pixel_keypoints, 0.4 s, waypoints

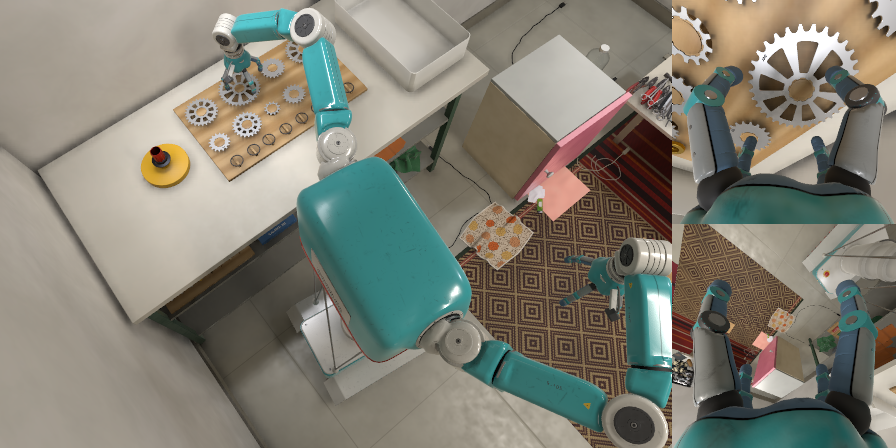R 567 140 1066, 1 37 93, -49 -81 33, 126, tips 0 -73 123, 72 0 123, 0 72 123, -72 0 123. L -301 -476 1557, 4 34 94, -82 55 -16, 109, tips 0 61 123, 61 0 123, 0 -61 123, -61 0 123. Base. Camera 1332, -1 -37 -93

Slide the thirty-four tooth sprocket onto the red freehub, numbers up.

R779569500r500500500 L399244500389288504427275495t500499500i500500500m500500500r500500500
